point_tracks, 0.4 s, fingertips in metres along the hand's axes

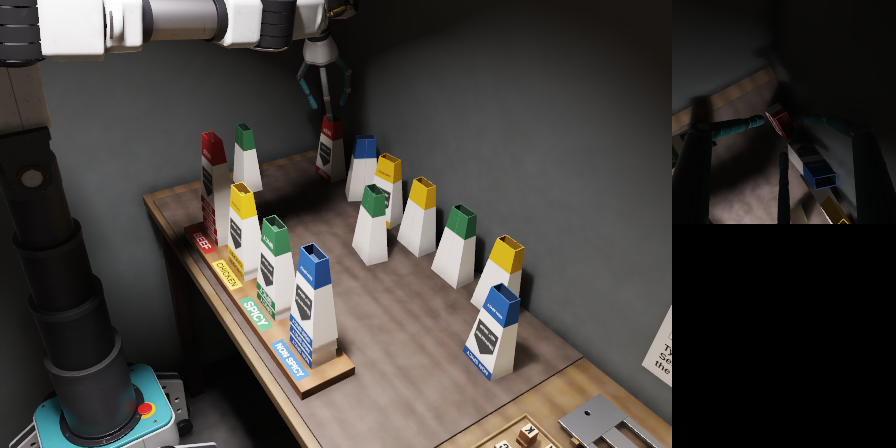R -18 -298 1480, 12 68 72, 90 24 -37, 68, tips 0 -40 200, 35 21 200, -35 20 200. Base. Camera 1616, 3 -82 -58
0: (321.7, 66.3, 1.393)
1: (312.7, 104.4, 1.496)
2: (343.3, 110.2, 1.464)
3 thumb: (0.000, -0.040, 0.200)
4 index: (0.035, 0.021, 0.200)
5 middle: (-0.035, 0.020, 0.200)
base: (0.000, 0.000, 0.000)

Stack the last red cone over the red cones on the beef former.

0: (322.9, 66.5, 1.396)
1: (314.2, 104.3, 1.500)
2: (344.7, 109.9, 1.467)
4 index: (0.036, 0.021, 0.200)
5 middle: (-0.035, 0.020, 0.199)
